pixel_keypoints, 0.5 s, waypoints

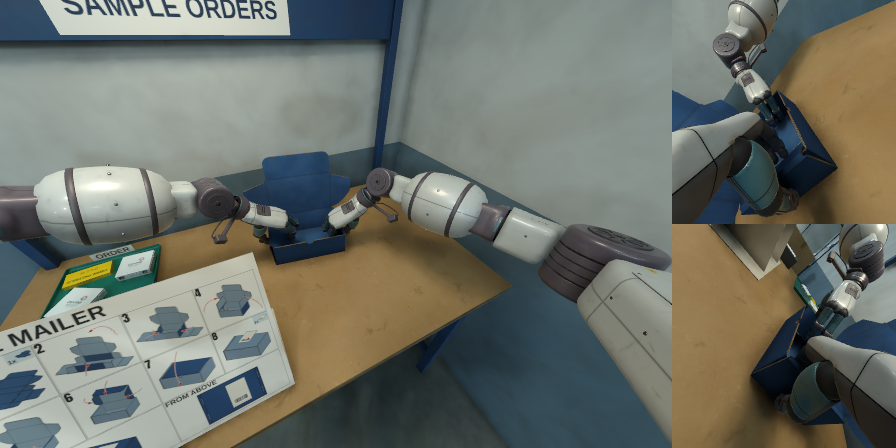R 12 35 802, -10 52 85, -96 17 -22, 3, tips 22 48 153, 28 72 154, 6 72 153. L -190 44 740, -4 52 85, -96 22 -18, 54, tips 21 -21 153, 30 -95 155, 6 -95 155. Base. Head 3 40. Camera 568, 0 -77 -64

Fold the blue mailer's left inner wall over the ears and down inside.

R507487504504513502500514504t504527488i501481492m501491496 L435490525432526513451521512t500493499i500505499m500503499 B500500500
